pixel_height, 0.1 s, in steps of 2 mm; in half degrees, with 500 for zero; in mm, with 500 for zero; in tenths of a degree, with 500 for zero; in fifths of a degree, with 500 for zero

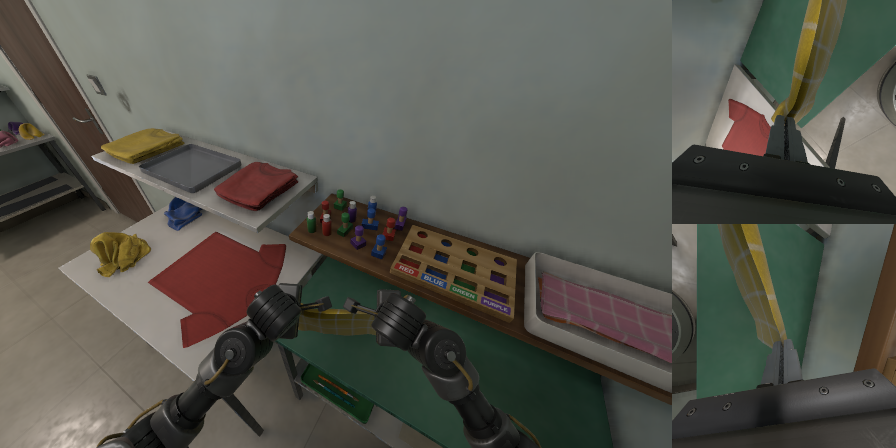R 117 599 335, 4 85 53, 7 -53 84, 2. L -102 599 351, 4 85 53, -7 53 -85, 3. Base. Head 0 41. Camera 1570, 0 66 75, 100 0 0

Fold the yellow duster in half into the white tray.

R382309496500500500502 L294303496500500500502 B500500500
